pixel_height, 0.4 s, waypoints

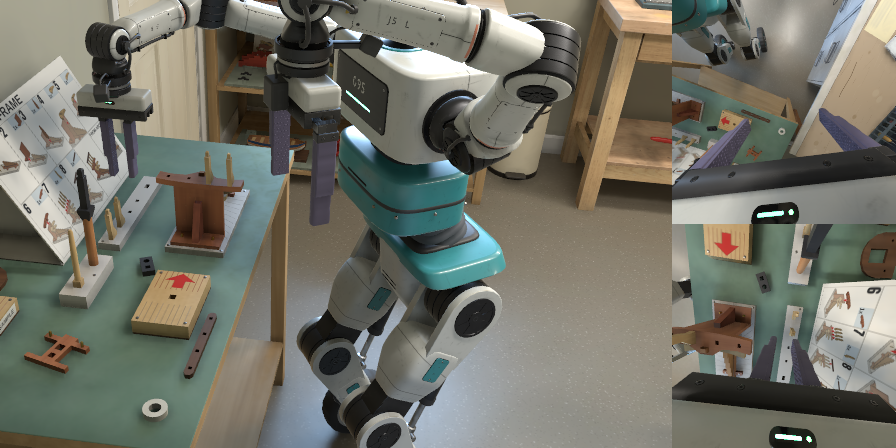R -381 710 1294, 1 100 0, -99 1 11, 28. L -23 485 852, 0 100 0, 42 0 -91, 128. Base. Camera 864, 3 53 85, 100 -6 0

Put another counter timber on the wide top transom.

R114184116500500501500 L298188379
